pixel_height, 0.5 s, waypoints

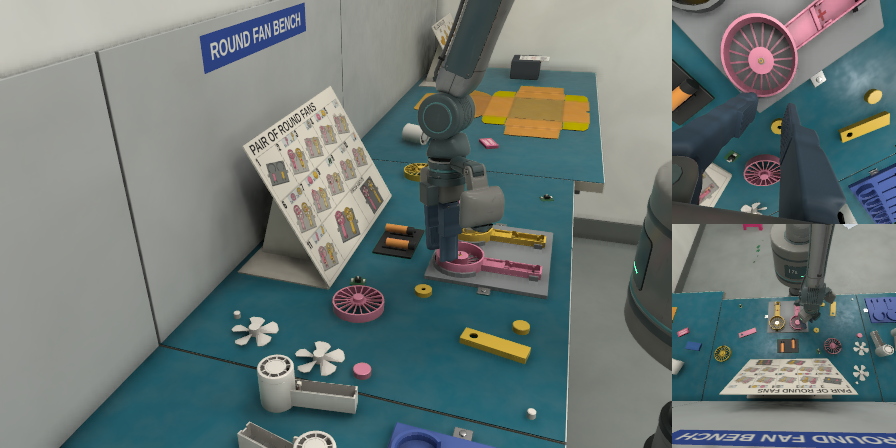R 182 530 895, 4 99 -12, 31 -13 -94, 33. Base. Camera 594, -1 46 89, 100 3 0

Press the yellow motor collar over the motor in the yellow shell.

R427274045500474501504 B500500500
